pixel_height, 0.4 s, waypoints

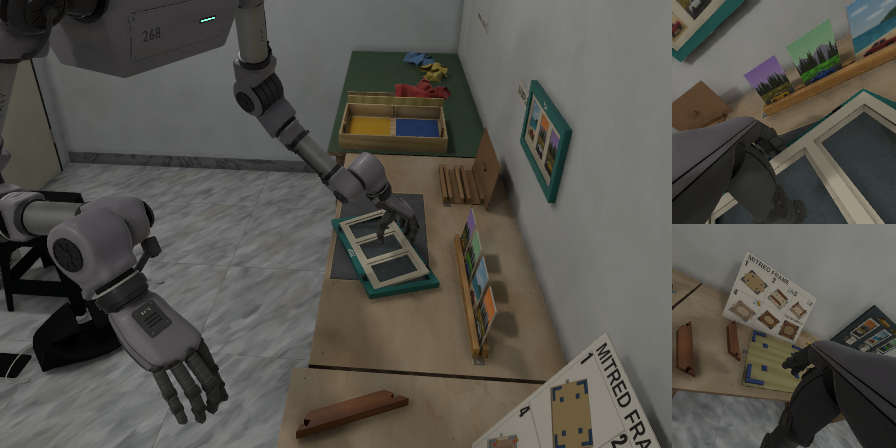R -204 577 530, 0 100 0, 86 0 -52, 96, tips 15 -12 123, 26 105 124, 5 106 125, -16 106 122, -40 102 103. L 158 812 1234, -11 99 -3, -96 -11 -26, 61, tips 15 -9 124, 24 -85 126, 5 -84 125, -14 -85 121, -36 -84 109. Base. Camera 849, 0 53 85, 100 0 0

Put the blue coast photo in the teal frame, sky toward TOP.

R182380272t500500500 L398221090500500500501t500500500i500500500m500501500r500500501l500500500
